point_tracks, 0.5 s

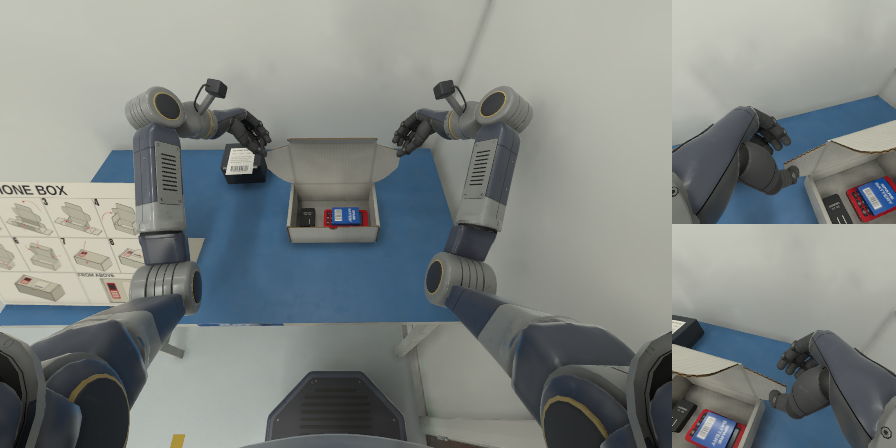R 155 -190 664, -57 47 67, -1 -82 57, 30, tips 15 25 124, 21 69 125, 4 70 125, -12 69 122, -27 72 109. L -175 -189 659, 57 47 68, 1 82 -57, 30, tips 15 -25 124, 21 -69 125, 4 -70 125, -12 -69 122, -27 -71 109. Base. Head 0 55. Camera 1445, 0 -57 -82
0: (440.0, 107.4, 0.583)
1: (400.5, 151.7, 0.650)
2: (397.6, 138.2, 0.678)
3: (0.015, 0.025, 0.124)
4: (0.021, 0.069, 0.125)
5: (0.004, 0.070, 0.125)
6: (-0.012, 0.069, 0.122)
7: (-0.027, 0.072, 0.109)
10: (220.0, 106.7, 0.577)
11: (260.9, 151.4, 0.645)
12: (263.9, 137.8, 0.673)
13: (0.015, -0.025, 0.124)
14: (0.021, -0.069, 0.125)
15: (0.004, -0.070, 0.125)
16: (-0.012, -0.069, 0.122)
17: (-0.027, -0.071, 0.109)
base: (0.000, 0.000, 0.000)
head: (-0.001, 0.959)

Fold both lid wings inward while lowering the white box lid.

0: (428.4, 117.7, 0.604)
1: (390.9, 158.1, 0.673)
2: (389.0, 147.7, 0.695)
3: (0.015, 0.034, 0.123)
4: (0.021, 0.062, 0.124)
5: (0.004, 0.066, 0.125)
6: (-0.012, 0.066, 0.122)
7: (-0.027, 0.068, 0.109)
10: (233.7, 119.2, 0.601)
11: (272.2, 159.3, 0.672)
12: (274.0, 148.9, 0.694)
13: (0.015, -0.034, 0.122)
14: (0.021, -0.062, 0.124)
15: (0.004, -0.066, 0.124)
16: (-0.012, -0.066, 0.122)
17: (-0.027, -0.068, 0.109)
